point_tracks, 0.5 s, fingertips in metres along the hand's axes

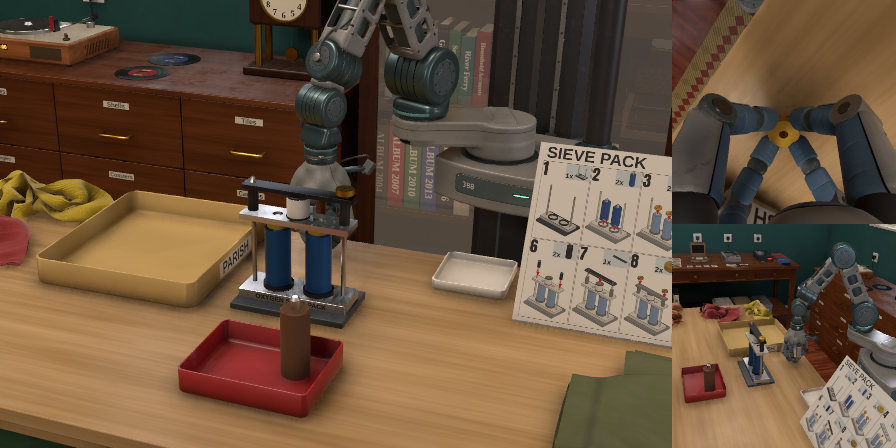R -30 31 1835, -1 92 39, -40 35 -85, 21, tips 0 -20 154, 20 0 155, 0 20 155, -20 0 155. Base. Camera 777, 1 -92 -39
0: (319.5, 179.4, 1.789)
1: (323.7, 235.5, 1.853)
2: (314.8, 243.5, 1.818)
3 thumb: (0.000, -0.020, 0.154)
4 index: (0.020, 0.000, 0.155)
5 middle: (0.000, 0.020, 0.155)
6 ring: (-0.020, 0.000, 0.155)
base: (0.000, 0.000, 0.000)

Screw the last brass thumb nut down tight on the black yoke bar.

0: (314.5, 121.7, 1.731)
1: (312.2, 182.8, 1.789)
2: (316.7, 187.7, 1.766)
3 thumb: (0.000, 0.005, 0.140)
4 index: (-0.018, 0.000, 0.127)
5 middle: (0.000, -0.018, 0.128)
6 ring: (0.018, 0.000, 0.127)
